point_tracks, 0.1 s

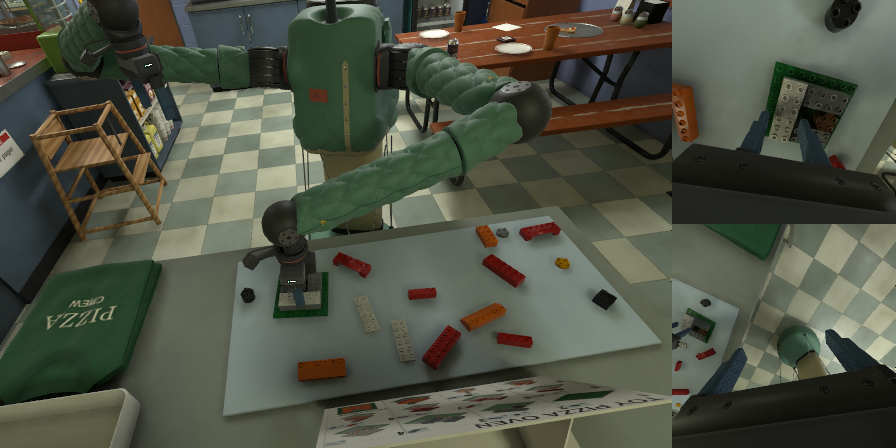R -423 -274 853, 8 74 66, -73 -41 55, 110. L -80 154 819, 7 75 66, -3 -66 75, 41. Base. Camera 715, -8 -74 -66
0: (132.9, 53.4, 0.773)
1: (169.1, 113.7, 0.817)
2: (143.9, 100.9, 0.888)
10: (291.5, 254.7, 0.739)
11: (300.1, 280.7, 0.842)
12: (299.0, 302.2, 0.796)
base: (0.000, 0.000, 0.000)

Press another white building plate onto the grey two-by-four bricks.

0: (132.9, 53.4, 0.773)
1: (169.1, 113.6, 0.817)
2: (143.9, 100.9, 0.889)
10: (310.3, 254.4, 0.725)
11: (315.0, 274.3, 0.843)
12: (318.8, 310.2, 0.767)
